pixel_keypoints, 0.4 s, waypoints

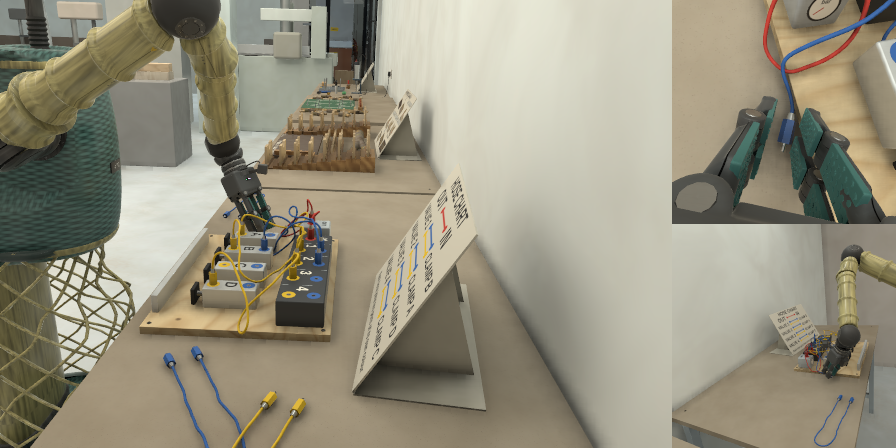R -191 3 1388, 41 91 3, -53 27 -81, 26. Base. Camera 501, 3 -94 -33

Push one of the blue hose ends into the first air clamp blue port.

R407439501430502496422506507 B500500500
